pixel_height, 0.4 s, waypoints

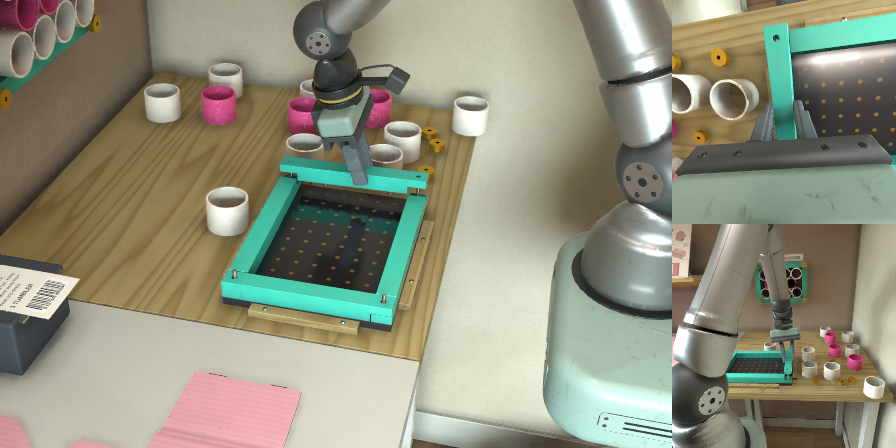R 56 688 1178, 27 96 5, -24 12 -96, 25. Camera 747, 1 55 83, 100 -3 0

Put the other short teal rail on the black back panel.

R361173051501499505475
